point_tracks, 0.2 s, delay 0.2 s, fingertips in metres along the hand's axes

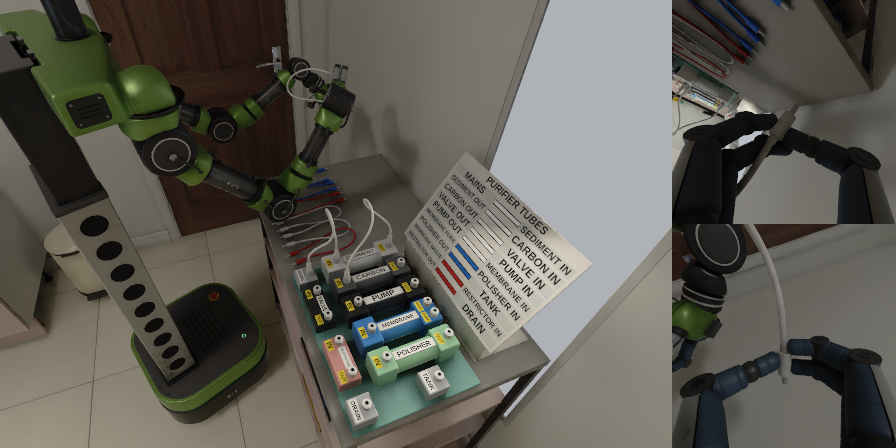R 8 -487 1242, 7 -82 57, 22 -54 -81, 6, tips 0 -11 126, 12 11 130, -12 12 130. L 10 -379 1424, 46 88 6, 55 -34 76, 0, tips 0 6 126, 12 -14 131, -12 2 125. Base. Camera 1757, 1 -72 -70
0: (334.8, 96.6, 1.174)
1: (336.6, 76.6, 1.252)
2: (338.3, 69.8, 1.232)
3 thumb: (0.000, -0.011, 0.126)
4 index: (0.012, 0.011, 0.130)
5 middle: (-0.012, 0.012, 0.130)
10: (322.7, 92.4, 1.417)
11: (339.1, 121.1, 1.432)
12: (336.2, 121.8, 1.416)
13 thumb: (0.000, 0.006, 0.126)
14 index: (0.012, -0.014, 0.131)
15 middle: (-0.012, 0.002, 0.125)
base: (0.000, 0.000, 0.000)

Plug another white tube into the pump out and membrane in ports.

0: (311.9, 94.8, 1.191)
1: (323.9, 74.8, 1.262)
2: (327.9, 72.1, 1.248)
3 thumb: (0.000, 0.002, 0.118)
4 index: (0.012, -0.003, 0.122)
5 middle: (-0.012, -0.002, 0.122)
10: (310.3, 64.4, 1.439)
11: (326.7, 93.0, 1.457)
12: (324.7, 93.0, 1.439)
13 thumb: (0.000, -0.012, 0.110)
14 index: (0.012, 0.010, 0.117)
15 middle: (-0.012, 0.011, 0.119)
